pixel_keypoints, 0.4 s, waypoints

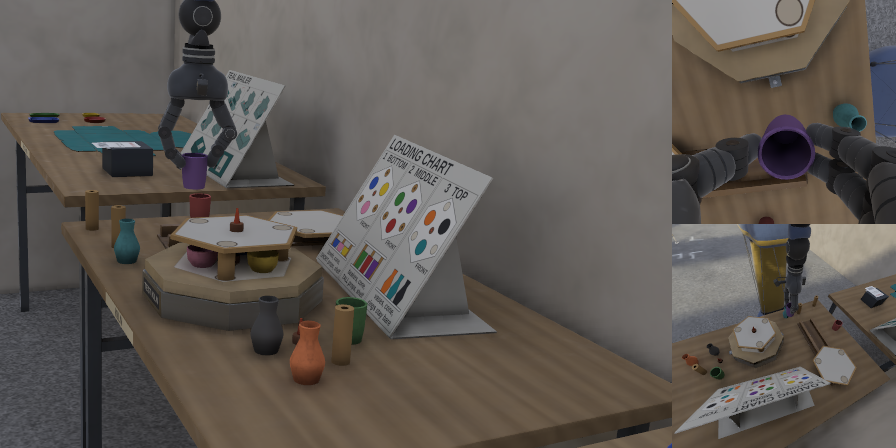R -268 -128 1604, -7 96 26, -98 -2 -21, 38, tips 0 -30 176, 15 29 178, -15 30 178. Base. Camera 507, 7 -97 -25

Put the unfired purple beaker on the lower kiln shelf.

R401294416410395418387395416t500512497i500492498m500490498
